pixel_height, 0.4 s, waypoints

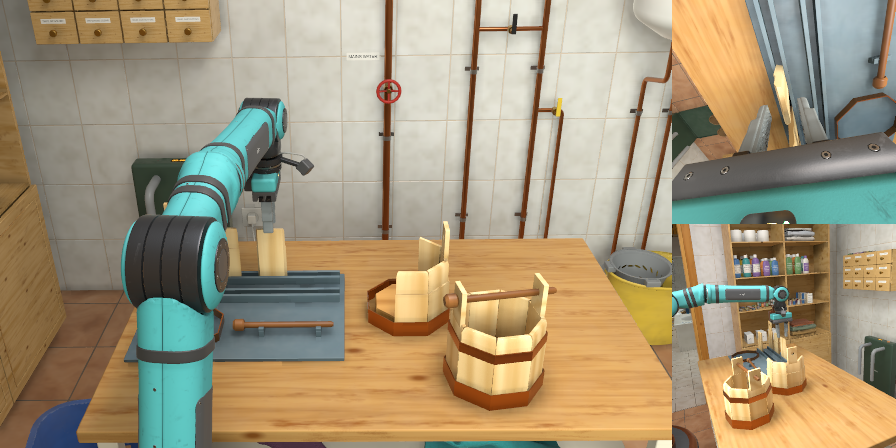R -151 675 1323, 0 100 0, -2 0 -100, 35. Camera 829, -1 46 89, 100 2 0

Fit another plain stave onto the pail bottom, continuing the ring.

R269232129
